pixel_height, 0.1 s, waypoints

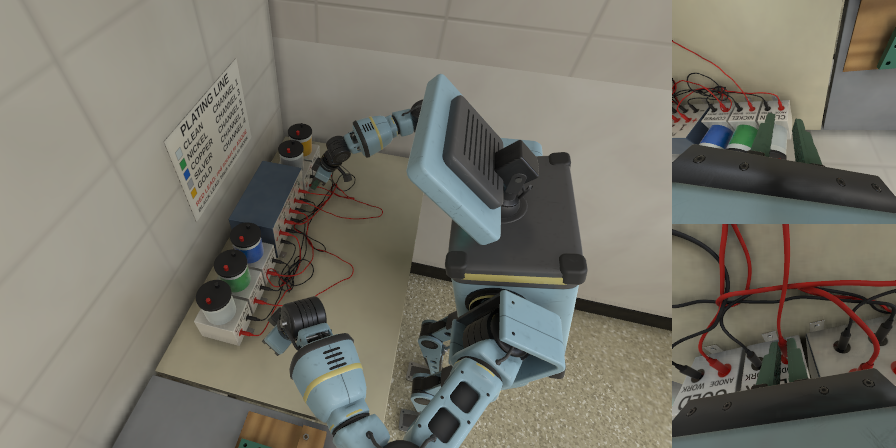R -72 1059 1080, -42 90 11, -26 -1 -97, 11. L -129 888 403, -35 90 25, -58 0 -82, 26. Base. Camera 1109, 1 77 64, 100 -1 0

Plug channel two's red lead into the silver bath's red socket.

R312183051500500501489 L277333221500499500500 B500500500
